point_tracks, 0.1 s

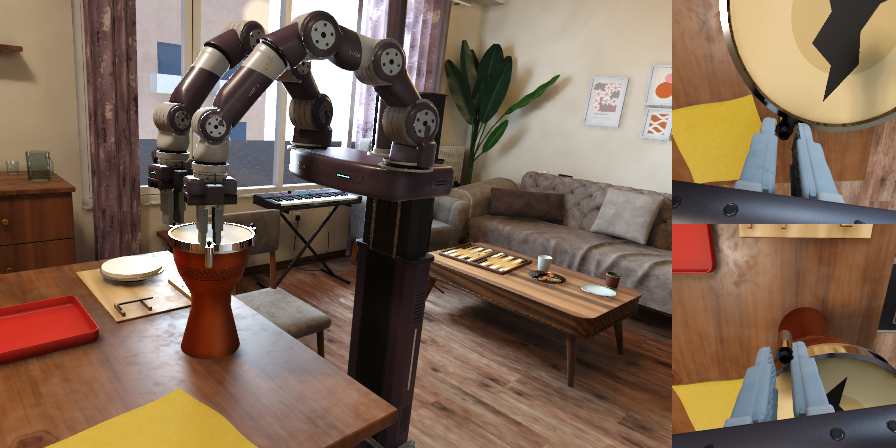R -372 -13 1091, -8 97 24, 61 -14 78, 18. L -255 28 962, -8 97 25, 88 -4 47, 18. Base. Camera 575, 8 -97 -24
0: (172.1, 164.8, 1.062)
1: (164.9, 218.2, 1.076)
2: (179.4, 216.1, 1.106)
10: (209.5, 178.0, 0.932)
11: (217.8, 236.3, 0.970)
12: (199.0, 237.4, 0.953)
base: (0.000, 0.000, 0.000)

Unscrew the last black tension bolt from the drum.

0: (172.6, 164.8, 1.062)
1: (163.9, 217.3, 1.083)
2: (181.3, 217.0, 1.099)
10: (209.7, 178.0, 0.932)
11: (218.3, 237.6, 0.962)
12: (199.6, 236.1, 0.962)
